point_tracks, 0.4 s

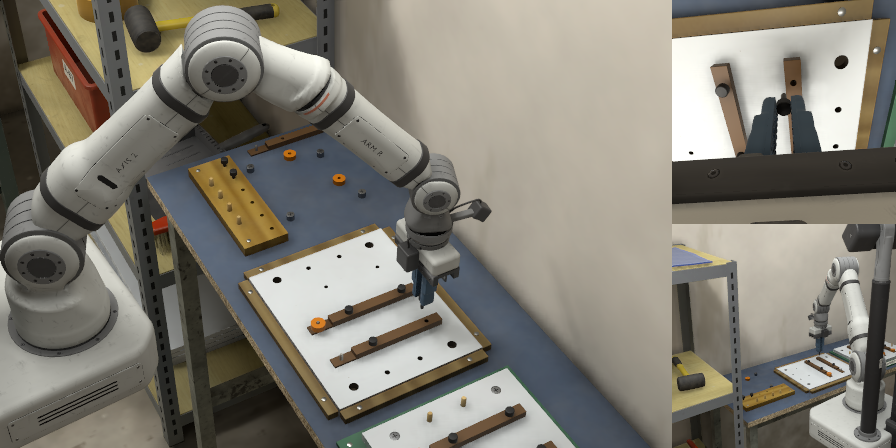R 137 108 1755, -1 74 67, 48 59 -64, 12. Base. Camera 1344, 0 -74 -67
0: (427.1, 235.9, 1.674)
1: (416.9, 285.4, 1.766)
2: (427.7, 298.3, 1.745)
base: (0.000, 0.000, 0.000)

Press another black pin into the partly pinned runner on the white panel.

0: (431.5, 241.2, 1.673)
1: (423.4, 293.0, 1.760)
2: (430.3, 301.1, 1.748)
